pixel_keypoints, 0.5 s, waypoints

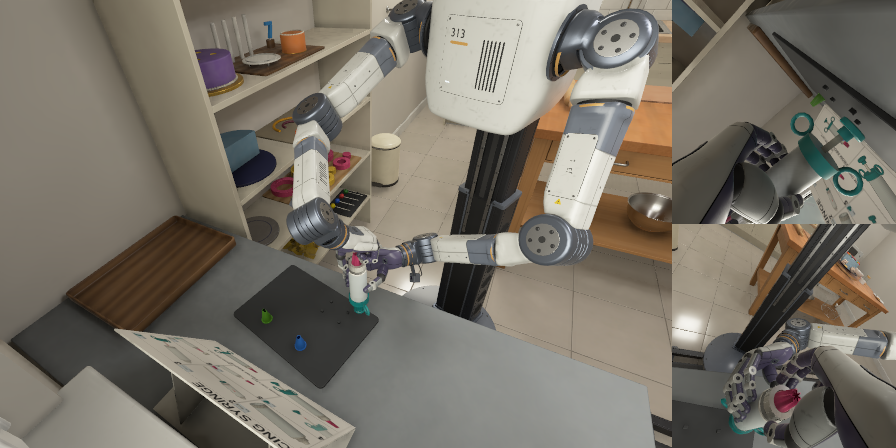R 49 91 795, 7 75 66, 84 -41 37, 45, tips 15 17 124, 24 76 125, 6 77 125, -10 40 66, -21 39 60. L 55 152 847, -55 53 -64, 83 27 -49, 36, tips 15 -20 124, 21 -71 125, 4 -71 126, -13 -72 121, -28 -68 109. Camera 787, -6 -77 -64

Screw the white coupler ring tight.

R518498501510563502530548498t500505500i500495500m500495500r500500500l500500500 L543546501527592505513583496t500468490i499517495m500507498r501504499l500500500
